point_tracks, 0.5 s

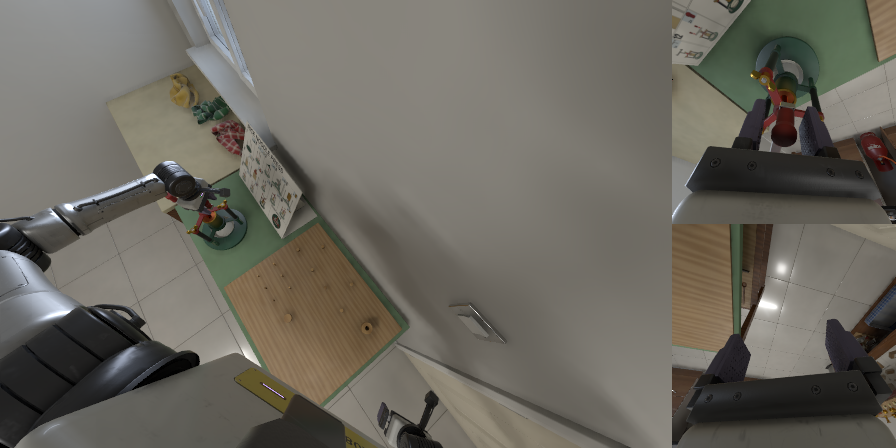R 172 534 602, 0 38 93, 89 42 -17, 94. L -443 -68 770, -5 31 95, -18 93 -31, 44. Base. Head 27 68. Camera 961, 0 -38 -93
0: (413.4, 446.2, 0.491)
1: (379.4, 409.7, 0.612)
2: (419.2, 434.2, 0.592)
10: (185.6, 187.1, 0.656)
11: (202.7, 211.6, 0.760)
12: (209.5, 194.8, 0.780)
base: (0.000, 0.000, 0.000)
head: (0.476, 1.186)

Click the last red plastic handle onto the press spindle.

10: (173.3, 180.3, 0.592)
11: (194.0, 208.5, 0.696)
12: (201.6, 190.4, 0.716)
